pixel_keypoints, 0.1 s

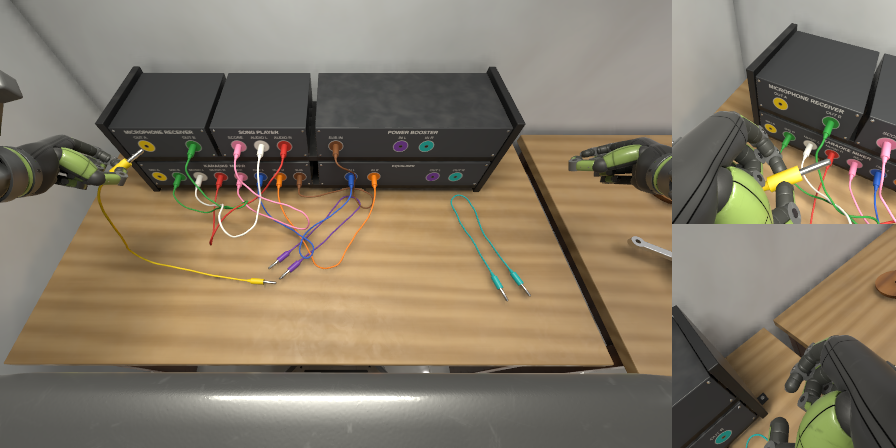R 430 -118 515, -51 -12 85, 81 -38 44, 14, tips 17 26 106, 17 67 108, 6 43 74, -10 40 66, -22 39 59. L -346 -85 471, 49 15 86, 67 56 -48, 0, tips 18 -37 105, 19 -57 107, 6 -45 62, -10 -43 56, -22 -42 50. Base. Head 0 58. Camera 639, 0 -53 -85

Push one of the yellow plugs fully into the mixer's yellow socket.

R835391500729406498740397502t500500500i500500500m500500500r500500500l500501500 L202397617294431605289425600t505472476i507528476m500500500r500500499l500500500 B500500500
